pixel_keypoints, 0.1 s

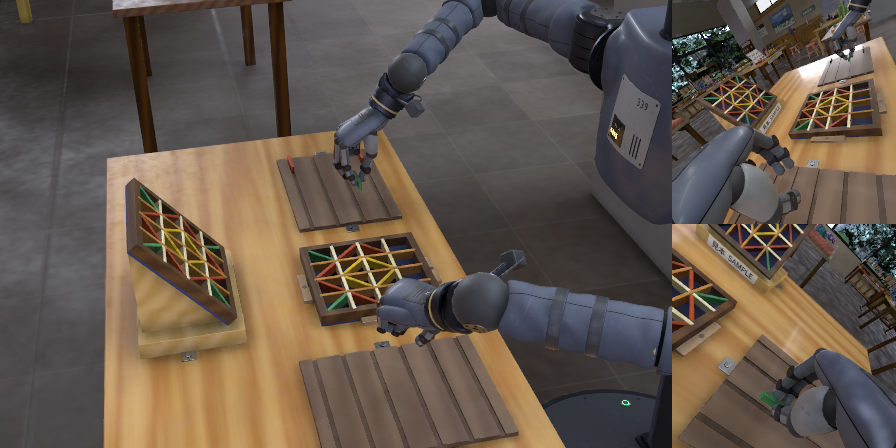R 41 -92 1793, 3 85 53, -97 16 -20, 1, tips 15 39 124, 23 55 125, 6 54 126, -10 40 59, -21 40 54. L 107 153 1338, -3 63 78, 73 55 -41, 24, tips 15 -27 124, 24 -66 125, 6 -66 126, -10 -40 66, -21 -39 60. Base. Camera 929, -3 -85 -53

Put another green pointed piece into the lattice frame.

R527360476531444477524446477t502518494i499492497m499490495r500501498l500500499 L581586500582669501562645499t500499500i500500500m500500500r500500500l500500500 B500500500
